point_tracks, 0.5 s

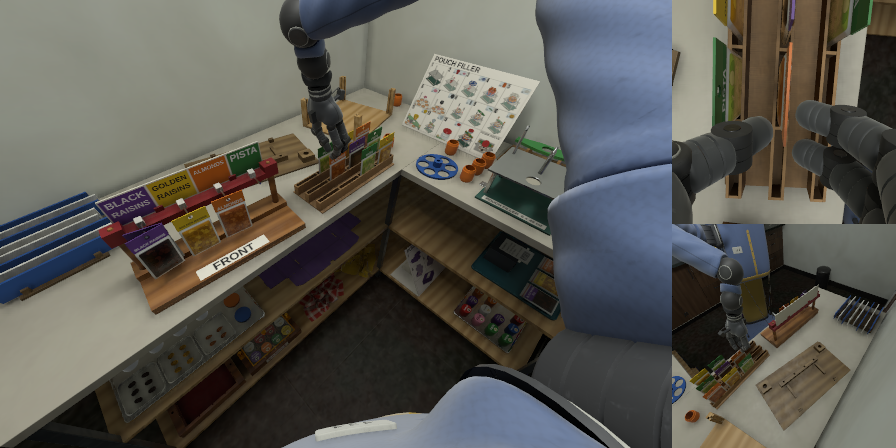R -13 -237 868, 15 57 81, 71 51 -49, 14, tips 0 -19 176, 15 17 178, -15 17 178. Base. Camera 635, 0 -68 -74
0: (323.8, 113.7, 0.771)
1: (326.9, 145.6, 0.877)
2: (334.6, 149.7, 0.860)
3: (0.000, -0.019, 0.176)
4: (0.015, 0.017, 0.178)
5: (-0.015, 0.017, 0.178)
base: (0.000, 0.000, 0.000)

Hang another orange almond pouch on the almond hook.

0: (323.3, 113.7, 0.771)
1: (326.5, 145.6, 0.876)
2: (334.1, 149.8, 0.859)
